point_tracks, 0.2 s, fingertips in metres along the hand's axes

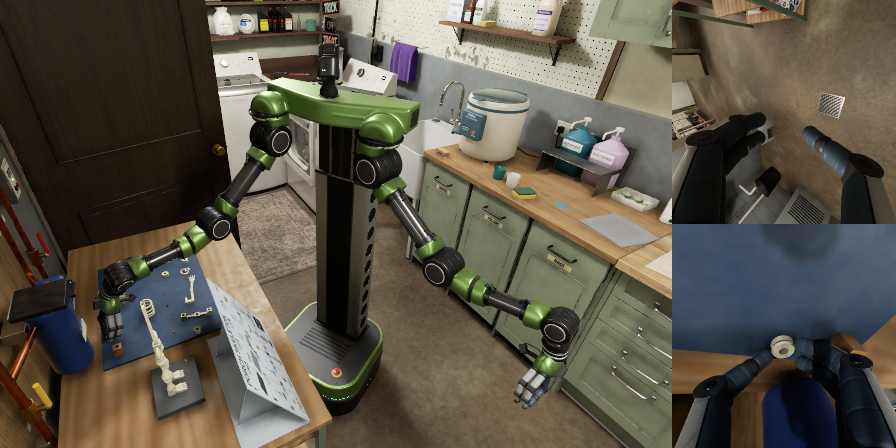R -762 370 1290, -11 98 18, 82 19 -54, 24, tips 0 -21 146, 12 20 147, -12 20 147. L 518 479 1043, -47 88 7, 72 34 61, 40, tips 0 29 146, 12 -28 147, -12 -28 147. Base. Camera 1069, 2 -83 -55
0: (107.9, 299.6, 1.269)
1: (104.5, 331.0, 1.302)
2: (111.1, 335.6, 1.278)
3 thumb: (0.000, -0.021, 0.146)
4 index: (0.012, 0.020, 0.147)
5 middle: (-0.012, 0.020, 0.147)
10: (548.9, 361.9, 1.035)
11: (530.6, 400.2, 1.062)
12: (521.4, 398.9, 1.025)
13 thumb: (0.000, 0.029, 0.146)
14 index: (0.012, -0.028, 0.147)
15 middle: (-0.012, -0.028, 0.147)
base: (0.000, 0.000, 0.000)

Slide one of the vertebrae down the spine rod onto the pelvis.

0: (108.0, 300.9, 1.270)
1: (105.0, 332.6, 1.302)
2: (110.8, 336.6, 1.281)
3 thumb: (0.000, -0.017, 0.145)
4 index: (0.012, 0.017, 0.146)
5 middle: (-0.012, 0.016, 0.146)
10: (548.8, 361.8, 1.035)
11: (530.6, 400.1, 1.062)
12: (521.3, 398.8, 1.025)
13 thumb: (0.000, 0.028, 0.146)
15 middle: (-0.012, -0.027, 0.147)
